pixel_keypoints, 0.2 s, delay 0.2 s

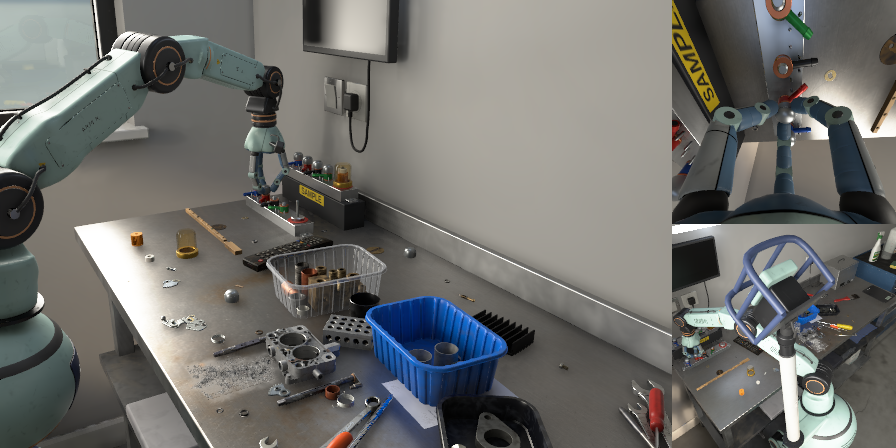R -170 -92 1519, 0 94 34, -100 -2 4, 20, tips 0 -16 146, 17 8 147, -17 10 147. Base. Camera 488, 1 -94 -34

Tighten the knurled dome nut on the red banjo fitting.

R428370500432444495428440506t500510495i483493491m514492493 B500500500
